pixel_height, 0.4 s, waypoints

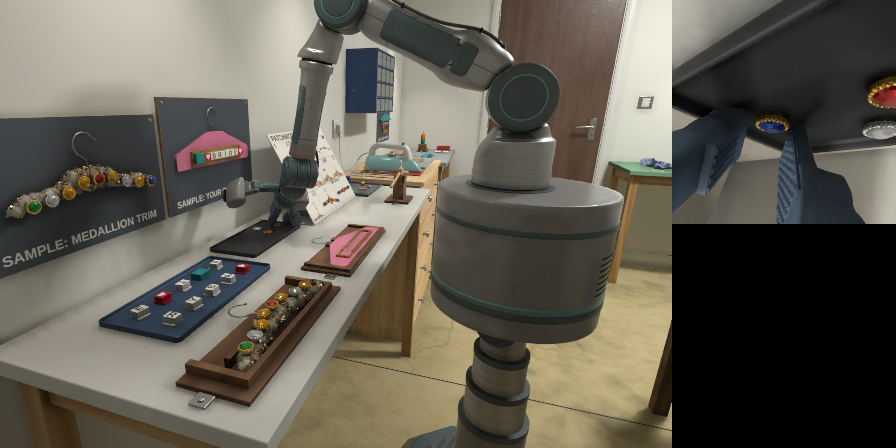R -181 324 1125, -37 67 64, -91 -14 -38, 26. Base. Camera 350, 0 29 96, 100 0 0

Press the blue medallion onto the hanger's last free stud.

R273220024499500500474 B500500500
